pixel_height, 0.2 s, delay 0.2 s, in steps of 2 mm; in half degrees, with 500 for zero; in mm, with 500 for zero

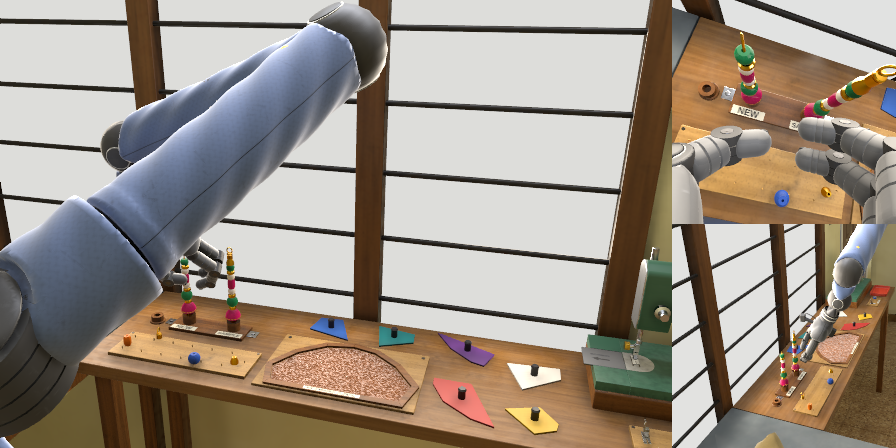R -295 548 1178, 16 87 47, 99 -13 -10, 22, tips 0 -23 159, 15 21 160, -15 21 160. Camera 1493, 0 33 94, 100 -1 0

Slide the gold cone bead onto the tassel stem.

R218317444493525499499t500500500i500500500m500500500
